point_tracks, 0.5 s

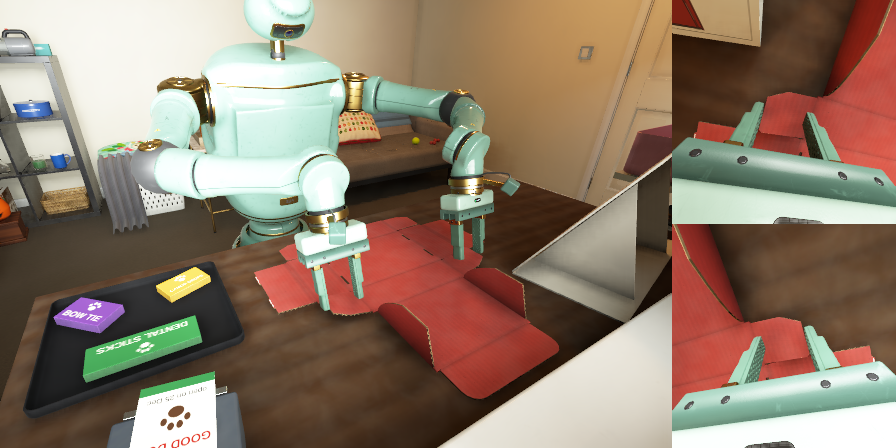R 9 123 593, 16 96 23, -91 24 -35, 53. L 277 55 727, 10 98 18, -84 18 -52, 52. Base. Camera 404, 0 -89 -45
0: (328.6, 227.7, 0.566)
1: (359.2, 288.6, 0.606)
2: (320.7, 301.8, 0.581)
10: (465.9, 192.0, 0.705)
11: (456.1, 253.0, 0.708)
12: (478.3, 245.5, 0.746)
base: (0.000, 0.000, 0.000)

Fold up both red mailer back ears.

0: (321.8, 230.2, 0.562)
1: (354.7, 289.6, 0.604)
2: (317.5, 303.9, 0.581)
10: (469.1, 192.1, 0.712)
11: (457.9, 252.2, 0.713)
12: (479.2, 246.3, 0.750)
